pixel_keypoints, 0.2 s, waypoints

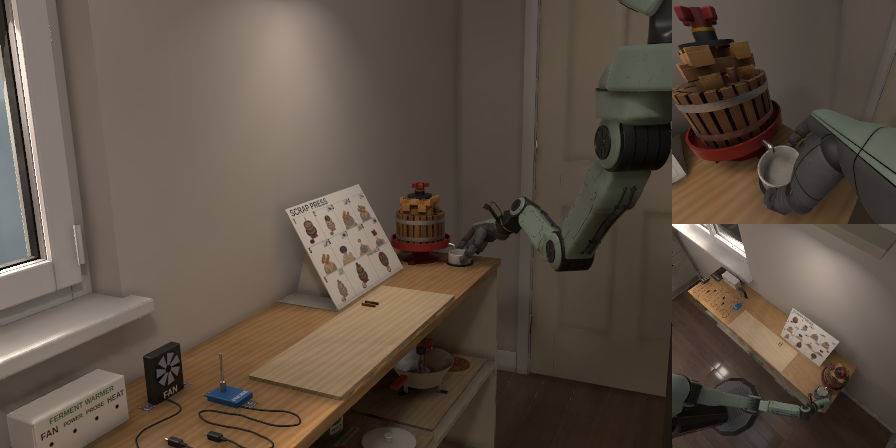R 403 97 2115, -63 75 17, 1 -22 98, 45, tips 19 13 148, 19 101 150, 8 54 76, -14 52 67. Camera 1408, -4 -97 -22

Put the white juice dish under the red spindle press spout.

R649501500625548498622538502t500499500i500501500m500500500r500500500
